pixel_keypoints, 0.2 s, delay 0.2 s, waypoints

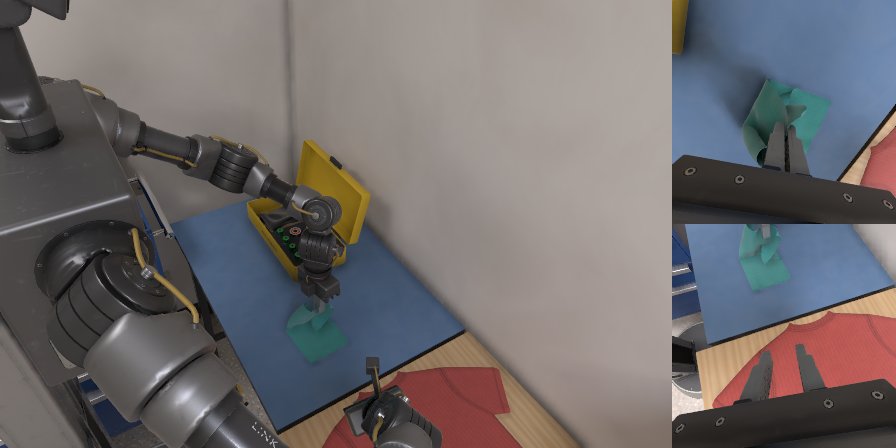R 63 362 991, -12 20 97, 92 -35 18, 30. L -43 213 1258, 0 78 63, 66 47 -58, 2. Base. Camera 1072, 3 -76 -65

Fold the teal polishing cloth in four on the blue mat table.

R543780500519772500541757500 L483583499487635499484631496 B500500500
